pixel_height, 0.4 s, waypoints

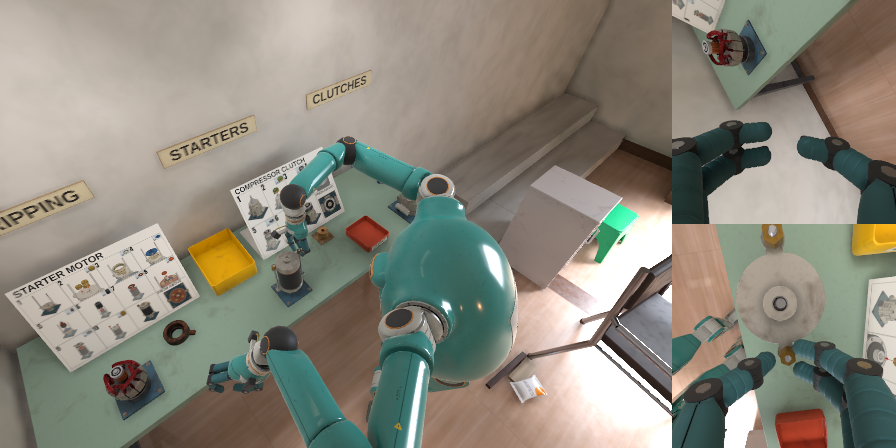R -121 892 715, 0 100 0, -59 0 81, 16, tips 0 -16 146, 12 16 146, -12 16 146. L -253 845 268, -60 79 -9, 80 60 0, 20, tips 0 19 130, 12 -18 131, -12 -18 131. Base. Camera 1087, 0 73 68, 100 0 0

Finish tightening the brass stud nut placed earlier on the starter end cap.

R299249192500489500501t500500500i500500500m500499500 L227386242t500500500i500499500m500500500 B500500500
